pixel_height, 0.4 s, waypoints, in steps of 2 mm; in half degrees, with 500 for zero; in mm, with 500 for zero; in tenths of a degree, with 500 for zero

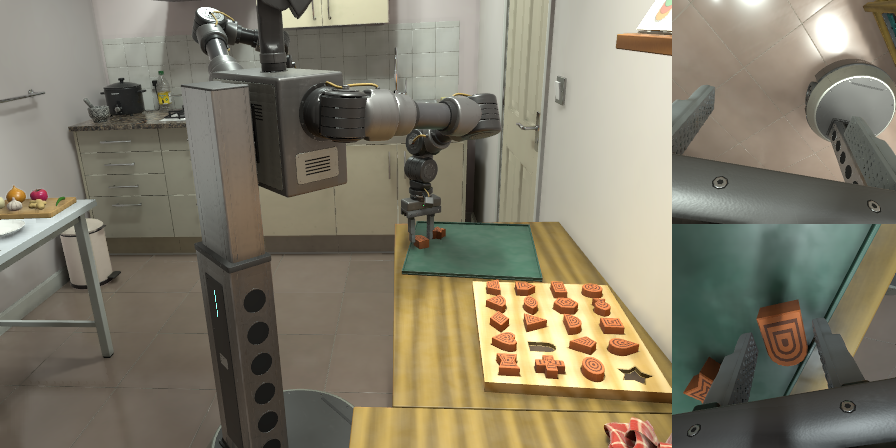R 225 616 1585, 0 100 0, -94 0 -35, 47. L -197 337 2038, 0 100 0, 58 0 -81, 110. Base. Camera 1433, -2 34 94, 100 5 0

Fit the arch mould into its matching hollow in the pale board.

R420237406 L285124548 B500500500
